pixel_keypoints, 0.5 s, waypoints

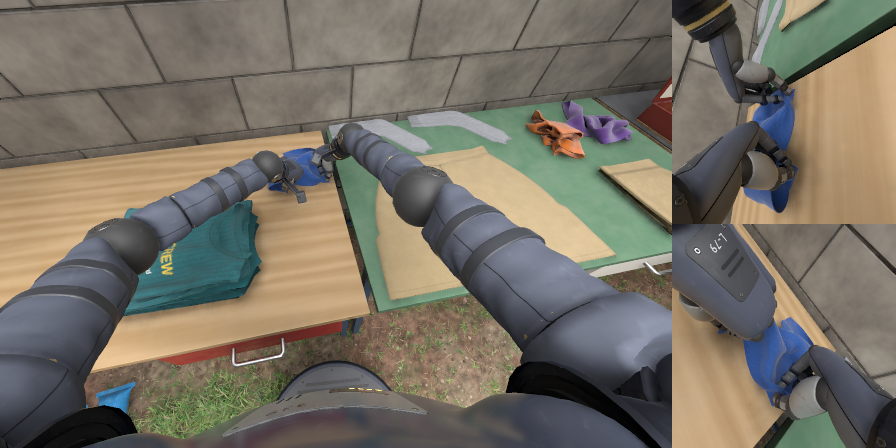R -37 -160 845, 0 58 81, -64 -62 45, 0, tips 15 35 125, 16 54 126, 6 43 74, -10 40 66, -21 39 60. L -154 -118 816, -35 35 87, -60 63 -50, 0, tips 15 -39 125, 16 -53 126, 6 -43 75, -10 -40 66, -22 -39 60. Base. Head -5 55. Camera 1416, 0 -57 -82

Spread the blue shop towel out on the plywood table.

R485382502490430501486425502t500508500i501494499m499500500r500500499l500500500 L459412503449446502453440502t501480492i503519492m500500497r500500498l501500498 B500500500 E501500
